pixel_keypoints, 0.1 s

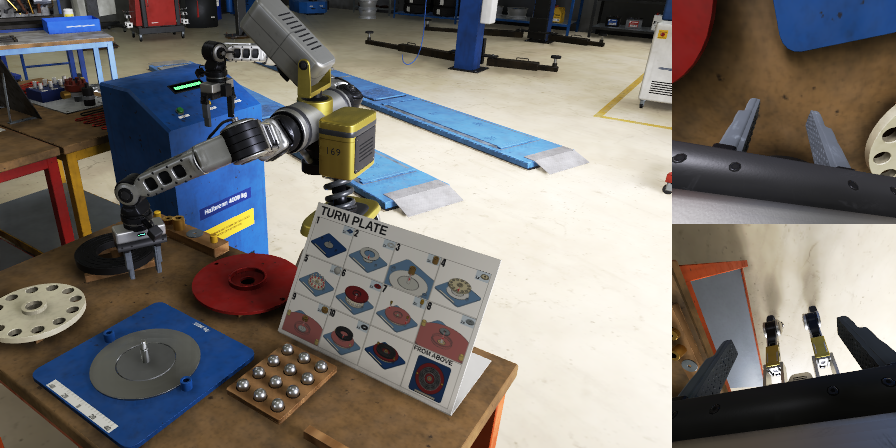R -375 -342 1858, -1 89 45, 46 -40 80, 110. L -456 110 1375, -1 90 44, -87 21 -45, 52. Base. Camera 793, 1 -89 -45

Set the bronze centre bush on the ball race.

R381285500 L311480541302550540332540539 B500500500
